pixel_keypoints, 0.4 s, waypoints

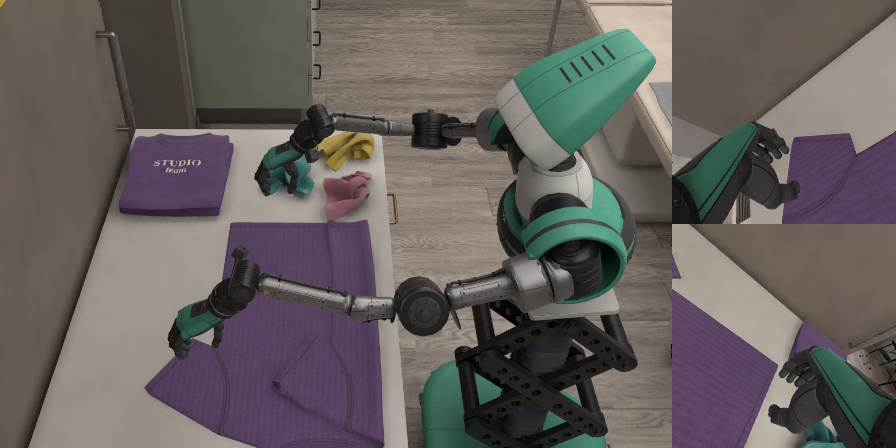R -143 -87 1882, -1 74 67, -100 0 -1, 42, tips 15 19 124, 21 75 125, 4 75 125, -12 76 122, -27 77 109. L -273 239 1518, -1 74 68, 100 0 1, 42, tips 15 -18 124, 21 -75 125, 4 -75 125, -13 -76 122, -28 -77 109. Base. Camera 2139, 1 -74 -67

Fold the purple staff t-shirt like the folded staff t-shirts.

R440389500457447500429447500t500500500i500500500m500500500r500500500l500500500 L358616500382674500349675500t500500500i500500500m500500500r500500500l500500500 B557500500
